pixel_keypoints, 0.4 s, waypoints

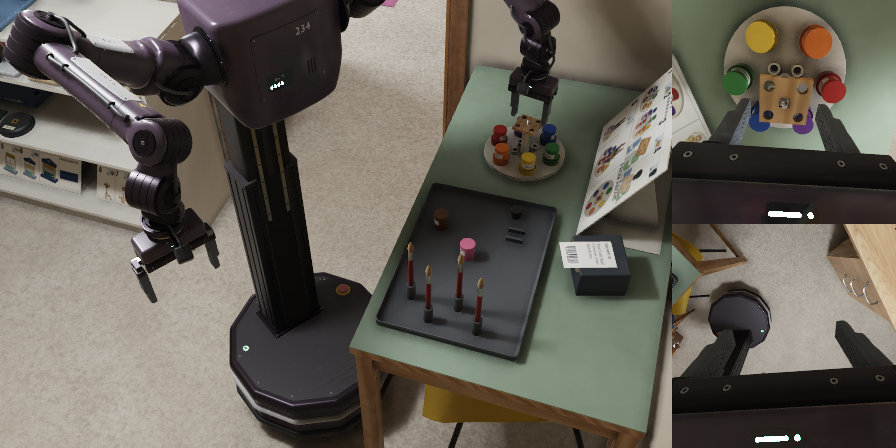R -260 91 1337, 7 68 73, -82 46 -35, 110. L 493 -277 2001, 8 68 73, -82 -37 43, 71. Base. Camera 1447, -8 -68 -73

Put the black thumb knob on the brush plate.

R331507500380551500313606500 L696278464674330466707345466 B500500500
